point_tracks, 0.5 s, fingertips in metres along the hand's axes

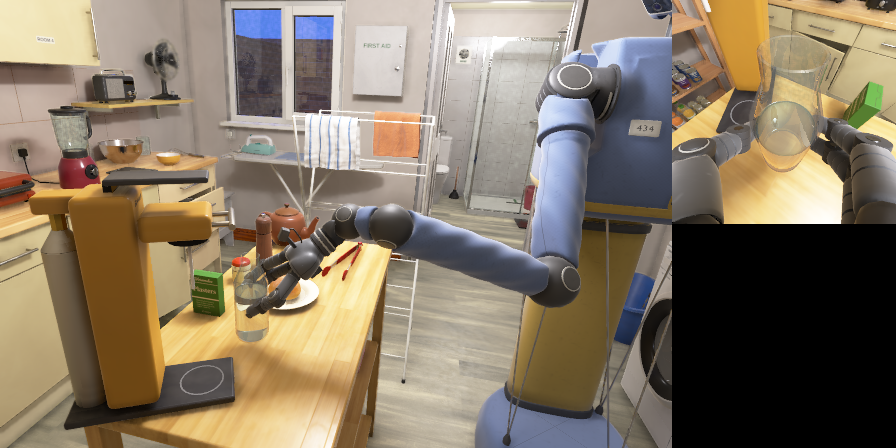R -177 160 857, -78 63 0, -27 -33 91, 62, tips 0 -42 176, 15 41 178, -15 43 178. Camera 572, 3 -94 -34
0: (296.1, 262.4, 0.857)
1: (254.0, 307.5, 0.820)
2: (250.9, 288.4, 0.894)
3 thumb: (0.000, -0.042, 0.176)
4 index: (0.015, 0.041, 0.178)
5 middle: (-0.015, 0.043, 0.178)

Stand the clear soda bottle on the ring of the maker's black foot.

0: (295.3, 262.8, 0.853)
1: (252.6, 306.1, 0.822)
2: (250.1, 290.5, 0.883)
3 thumb: (0.000, -0.020, 0.171)
4 index: (0.015, 0.024, 0.174)
5 middle: (-0.015, 0.026, 0.175)
